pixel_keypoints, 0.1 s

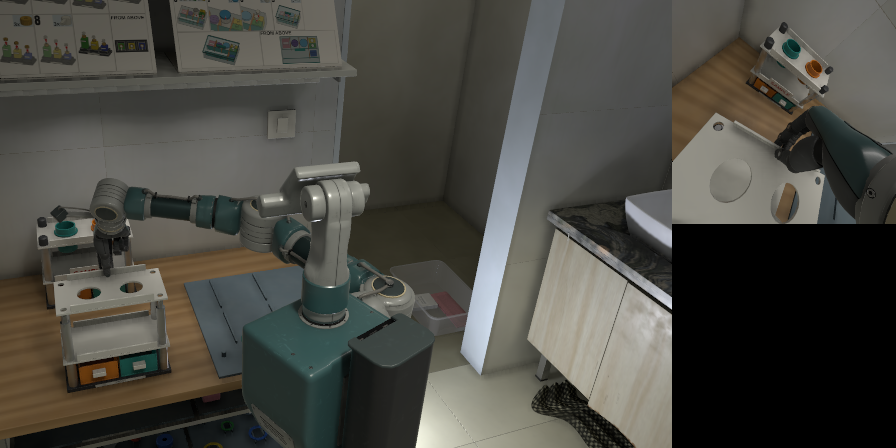R -525 105 1557, -3 95 32, -37 -31 88, 0, tips 15 39 124, 22 52 126, 6 52 125, -10 43 56, -22 42 51. Base. Camera 1092, 7 -88 -47

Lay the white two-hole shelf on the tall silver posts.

R267496502272572501271567501t505537479i497482491m499485492r500500500l500500500 B500500500
